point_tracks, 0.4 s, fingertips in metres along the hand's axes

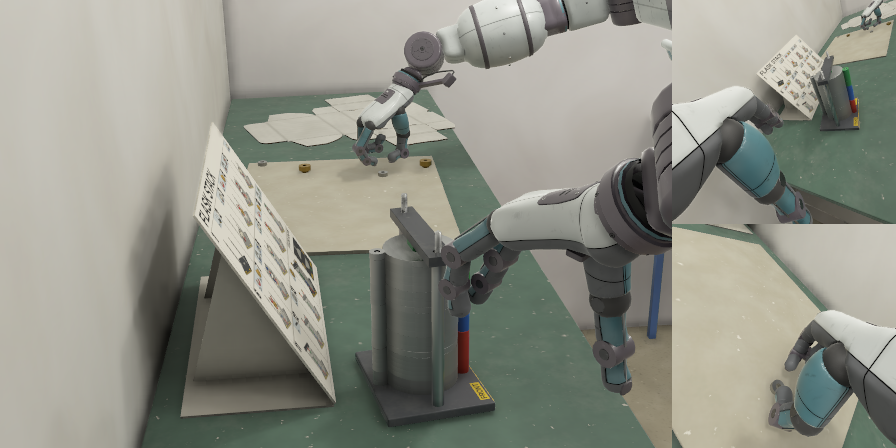R 98 -128 1950, 1 94 35, -89 17 -43, 13, tips 25 34 132, 26 81 134, 8 54 92. L 169 87 751, 0 83 56, 70 40 -60, 119, tips 22 14 152, 30 -130 154, 6 -130 154. Base. Camera 620, -4 -93 -36
0: (381.0, 108.5, 1.907)
1: (387.4, 162.2, 1.957)
2: (374.0, 164.4, 1.942)
3 thumb: (0.025, 0.034, 0.132)
4 index: (0.026, 0.081, 0.134)
5 middle: (0.008, 0.054, 0.092)
10: (559.0, 206.6, 0.683)
11: (613.2, 370.4, 0.709)
12: (473.1, 290.8, 0.792)
13 thumb: (0.022, 0.014, 0.152)
14 index: (0.030, -0.130, 0.154)
15 middle: (0.006, -0.130, 0.154)
base: (0.000, 0.000, 0.000)

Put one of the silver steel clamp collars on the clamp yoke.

0: (381.4, 119.9, 1.916)
1: (387.8, 173.1, 1.966)
2: (373.8, 175.5, 1.951)
3 thumb: (0.024, 0.033, 0.133)
4 index: (0.025, 0.083, 0.135)
5 middle: (0.008, 0.054, 0.093)
10: (559.2, 206.7, 0.683)
11: (613.3, 370.5, 0.709)
12: (473.2, 290.8, 0.792)
